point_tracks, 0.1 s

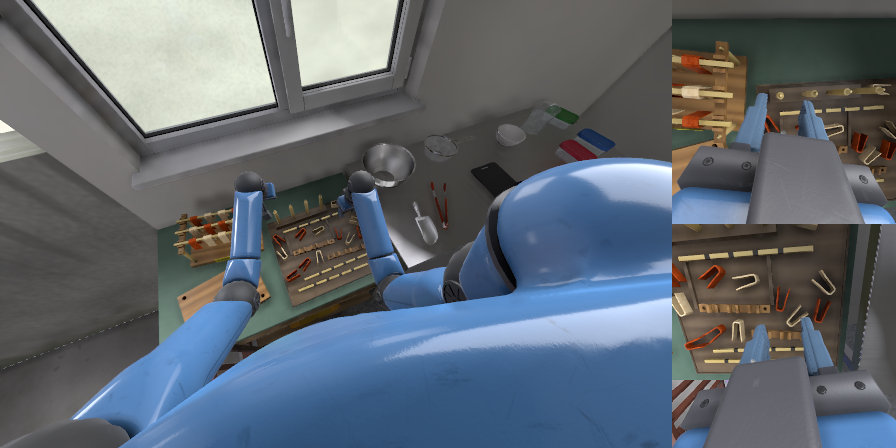R 39 -51 865, -15 30 94, 86 -42 28, 39. L -267 -103 866, -8 4 100, 98 -16 9, 39. Base. Camera 954, 0 -50 -86
0: (352.3, 197.1, 0.752)
1: (338.6, 213.0, 0.857)
2: (351.7, 206.8, 0.873)
10: (257.9, 190.5, 0.746)
11: (273.7, 195.2, 0.869)
12: (258.2, 197.4, 0.863)
base: (0.000, 0.000, 0.000)

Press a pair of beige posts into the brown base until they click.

0: (340.6, 190.9, 0.759)
1: (327.3, 206.0, 0.864)
2: (340.4, 199.7, 0.881)
10: (258.2, 190.7, 0.746)
11: (273.9, 195.2, 0.868)
12: (258.4, 197.5, 0.863)
